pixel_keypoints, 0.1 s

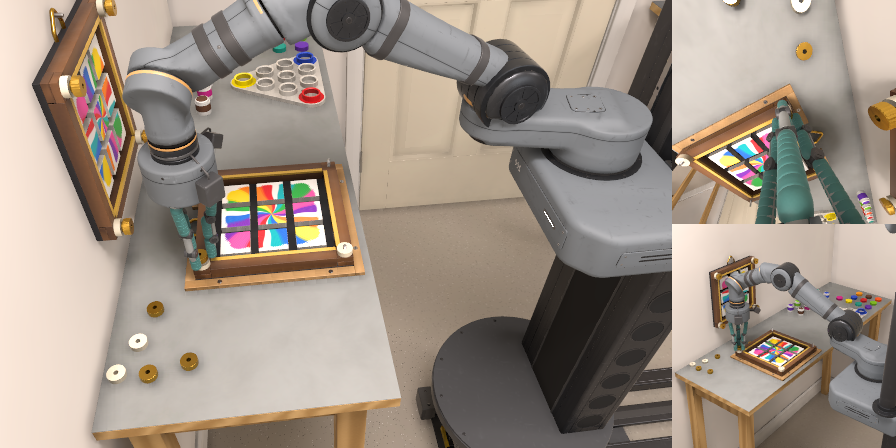R -216 46 886, -1 72 69, -92 26 -28, 22. Camera 700, 0 -72 -69

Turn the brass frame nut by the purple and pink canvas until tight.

R350456500373544492353540508
